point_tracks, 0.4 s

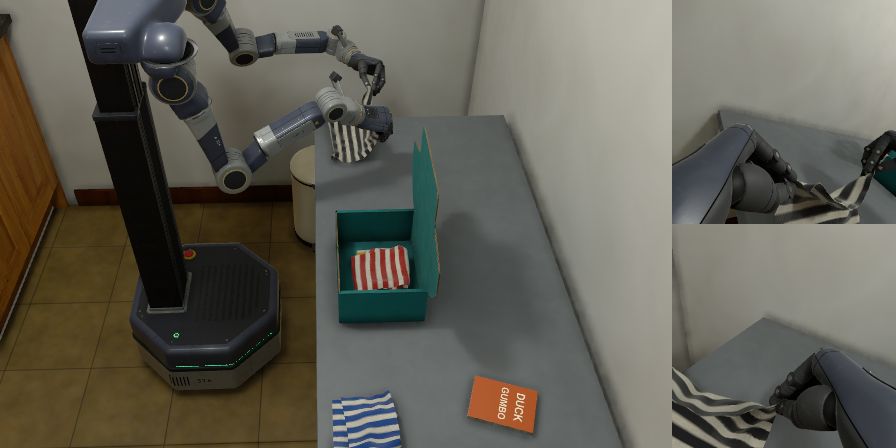R 116 -265 1904, 11 34 93, 98 -22 -3, 0, tips 12 47 124, 23 49 125, 3 52 127, -12 49 120, -27 49 110. L 111 -414 2074, 3 92 -40, -98 12 18, 0, tips 14 -39 125, 21 -51 126, 4 -49 125, -13 -47 122, -28 -49 109. Base. Camera 2044, 0 -72 -69
0: (374.4, 106.2, 1.792)
1: (373.2, 128.7, 1.904)
2: (380.3, 127.1, 1.904)
3: (0.012, 0.047, 0.124)
4: (0.023, 0.049, 0.125)
5: (0.003, 0.052, 0.127)
6: (-0.012, 0.049, 0.120)
7: (-0.027, 0.049, 0.110)
10: (369.5, 54.4, 2.121)
11: (368.4, 87.3, 2.075)
12: (374.9, 86.3, 2.072)
13: (0.014, -0.039, 0.125)
14: (0.021, -0.051, 0.126)
15: (0.004, -0.049, 0.125)
16: (-0.013, -0.047, 0.122)
17: (-0.028, -0.049, 0.109)
base: (0.000, 0.000, 0.000)

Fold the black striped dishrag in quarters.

0: (377.6, 108.1, 1.796)
1: (376.4, 130.4, 1.908)
2: (383.4, 128.8, 1.907)
3: (0.017, 0.063, 0.117)
4: (0.020, 0.038, 0.121)
5: (0.004, 0.044, 0.122)
6: (-0.013, 0.049, 0.120)
7: (-0.027, 0.049, 0.109)
10: (372.2, 56.1, 2.125)
11: (371.2, 89.0, 2.079)
12: (377.7, 88.0, 2.076)
13: (0.016, -0.060, 0.117)
14: (0.020, -0.038, 0.120)
15: (0.005, -0.043, 0.122)
17: (-0.027, -0.049, 0.109)
